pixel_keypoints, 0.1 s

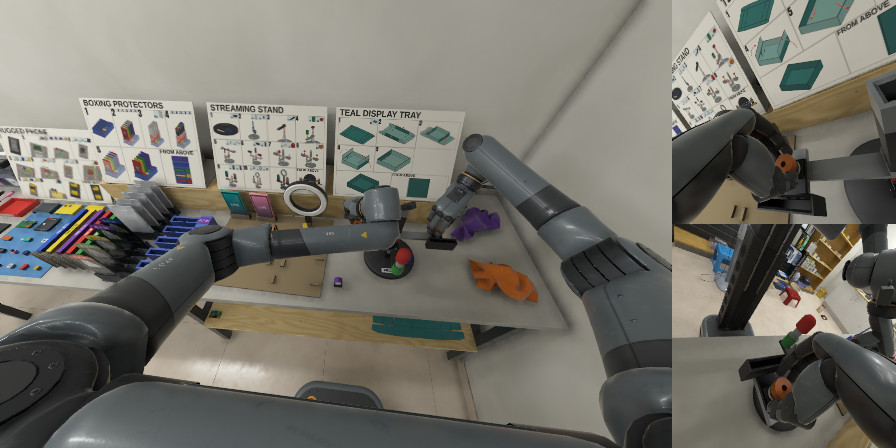R 318 14 675, 0 64 77, -81 46 -38, 34, tips 17 22 123, 26 71 125, 6 72 124, -13 40 67. L 70 -1 691, -2 63 78, 38 73 -58, 20, tips 16 -28 123, 25 -64 124, 6 -65 125, -14 -42 56. Head 6 50. Camera 707, 0 -64 -77

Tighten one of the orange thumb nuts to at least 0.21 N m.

R620462501608500498599510503t500502500i500497500m500498500r500500500 L526456500523502507520494494t501482495i499508497m500511496r500501500
